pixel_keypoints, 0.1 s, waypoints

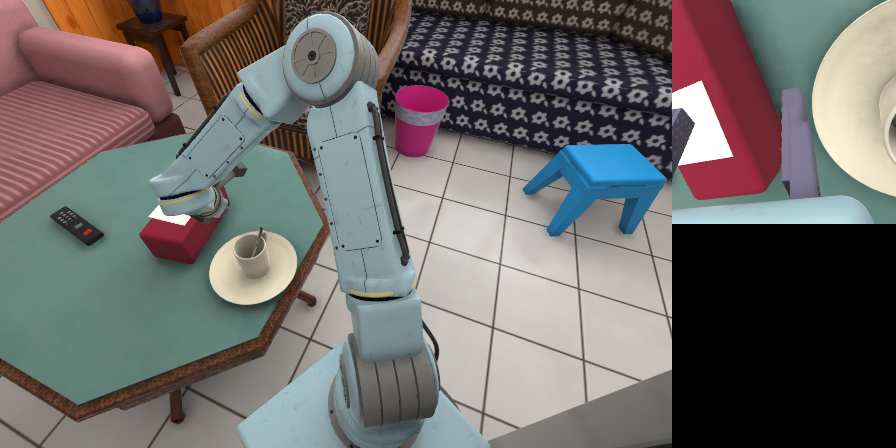R -260 -36 746, 0 12 99, 87 48 -6, 62. Base. Camera 1160, 0 -65 -76

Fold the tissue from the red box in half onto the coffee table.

R372444521369456511403484516 B500500500
